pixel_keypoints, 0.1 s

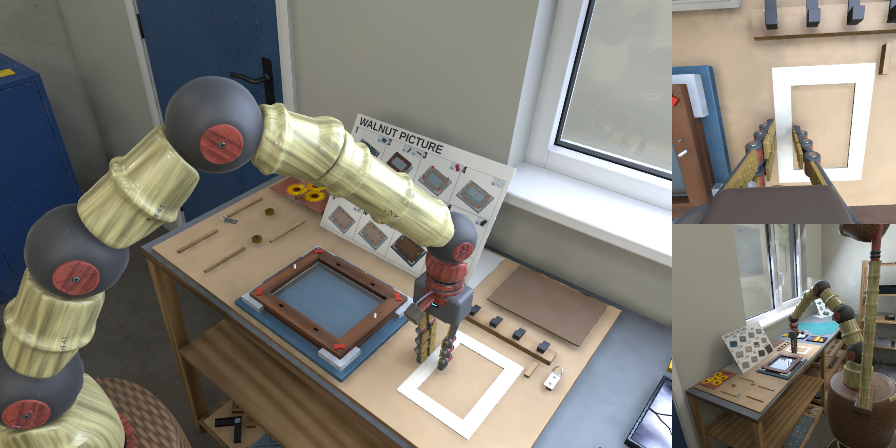R 186 246 998, 2 81 58, 73 39 -56, 25. Camera 1597, -2 -81 -58

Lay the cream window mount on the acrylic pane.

R603620494589681493606696497
